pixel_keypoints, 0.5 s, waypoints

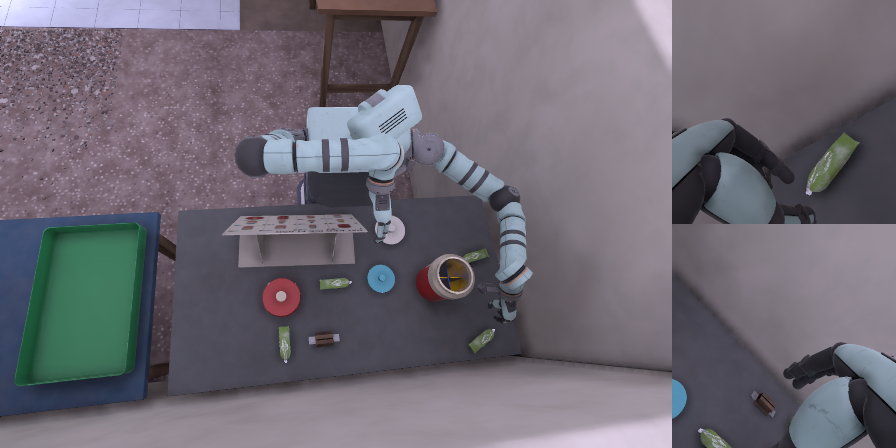R 108 -7 850, -10 32 94, 8 95 -32, 81, tips 13 -10 103, 18 89 104, 3 90 105. L 503 282 1038, -11 31 94, -44 -87 24, 13, tips 12 -21 105, 13 -57 105, 5 -37 62. Base. Camera 1172, 10 -32 -94

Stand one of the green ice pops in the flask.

R552469500 L687654559661651551666660554t500500500i500499500m500500500 B500500500
